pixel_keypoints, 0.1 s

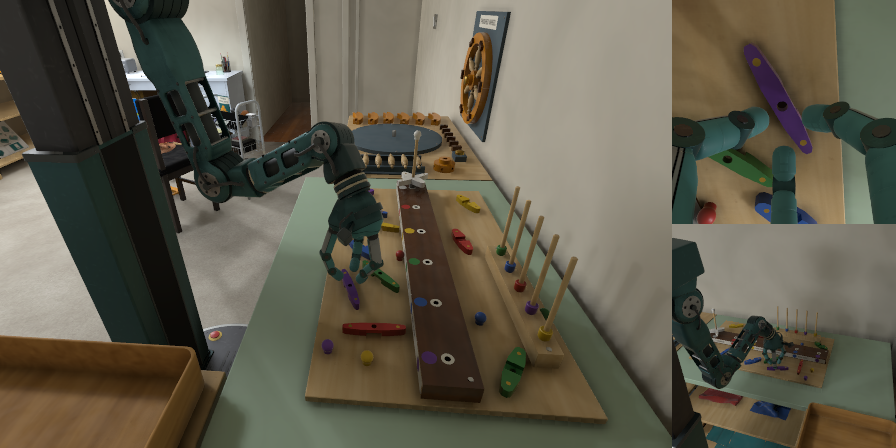R 30 89 689, -5 89 44, -71 -35 61, 29, tips 0 -22 152, 21 12 153, -19 11 152. Base. Camera 476, -1 -86 -51

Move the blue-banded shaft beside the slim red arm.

R519480497525575494504558499t500498500i499500499m499501501 B500500500
